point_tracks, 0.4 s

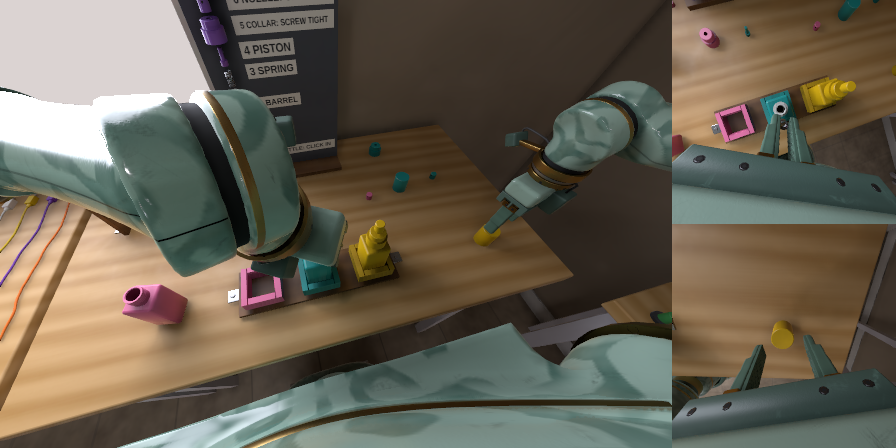R 338 -7 455, 0 57 82, 88 -39 28, 53. L -37 28 313, 12 23 97, 96 23 -17, 12. Base. Camera 446, 0 -57 -82
0: (547.5, 175.1, 0.357)
1: (489.1, 226.6, 0.445)
2: (513.3, 212.5, 0.465)
10: (276.8, 222.6, 0.197)
11: (319.2, 245.6, 0.310)
12: (298.0, 240.1, 0.316)
base: (0.000, 0.000, 0.000)

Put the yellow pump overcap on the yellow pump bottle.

0: (537.7, 183.1, 0.372)
1: (483.1, 231.3, 0.460)
2: (506.8, 217.5, 0.480)
10: (279.6, 214.0, 0.208)
11: (318.6, 239.0, 0.321)
12: (299.9, 234.3, 0.326)
